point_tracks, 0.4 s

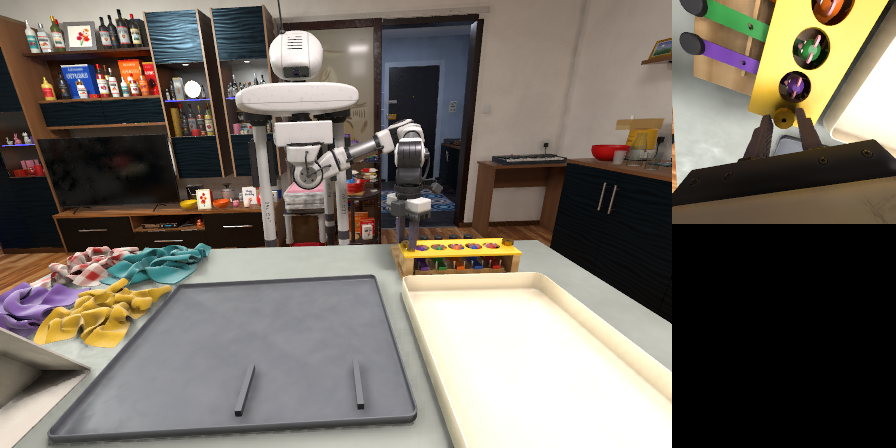R 187 45 804, 4 95 32, 54 25 -80, 33. Base. Camera 411, -4 -94 -33
0: (407.1, 195.8, 0.766)
1: (398.4, 237.0, 0.825)
2: (412.9, 242.8, 0.783)
base: (0.000, 0.000, 0.000)

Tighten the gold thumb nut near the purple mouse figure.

0: (407.1, 195.9, 0.766)
1: (401.9, 239.2, 0.810)
2: (409.2, 240.5, 0.799)
